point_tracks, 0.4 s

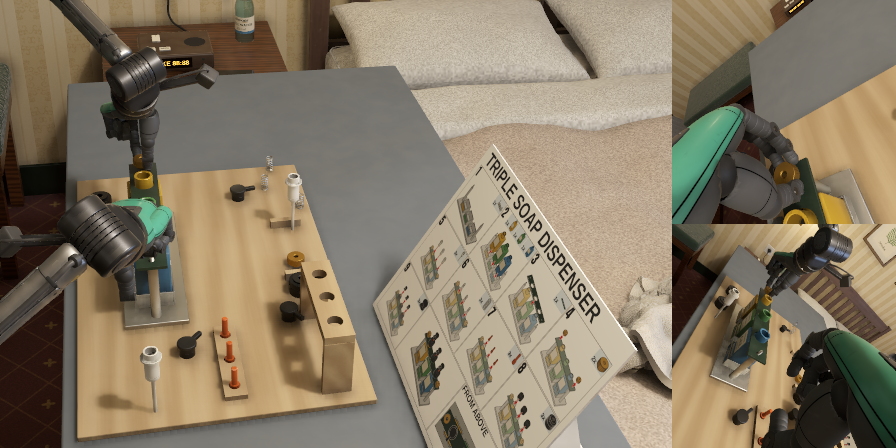R -239 54 1141, 3 63 78, -3 -78 63, 21, tips 16 21 106, 17 72 107, 6 43 75, -10 40 66, -22 39 59. L -297 -104 1493, -4 81 58, 33 56 -76, 15, tips 16 -30 124, 24 -58 125, 6 -62 125, -10 -43 56, -22 -42 51. Base. Camera 902, 4 -82 -56
0: (111.8, 203.0, 1.048)
1: (131.1, 282.7, 1.128)
2: (134.7, 254.5, 1.154)
3: (0.016, 0.021, 0.106)
4: (0.017, 0.072, 0.107)
5: (0.006, 0.043, 0.075)
6: (-0.010, 0.040, 0.066)
7: (-0.022, 0.039, 0.059)
10: (137.3, 86.3, 1.423)
11: (145.6, 161.5, 1.479)
12: (141.5, 149.9, 1.506)
13: (0.016, -0.030, 0.124)
14: (0.024, -0.058, 0.125)
15: (0.006, -0.062, 0.125)
16: (-0.010, -0.043, 0.056)
17: (-0.022, -0.042, 0.051)
base: (0.000, 0.000, 0.000)

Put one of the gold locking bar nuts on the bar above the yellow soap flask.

0: (111.7, 202.4, 1.049)
1: (131.1, 282.2, 1.129)
2: (134.7, 254.0, 1.155)
10: (136.1, 86.9, 1.422)
11: (139.4, 159.8, 1.483)
12: (147.9, 153.8, 1.498)
13: (0.014, -0.044, 0.120)
14: (0.023, -0.055, 0.123)
15: (0.006, -0.055, 0.122)
16: (-0.011, -0.043, 0.056)
17: (-0.021, -0.041, 0.051)
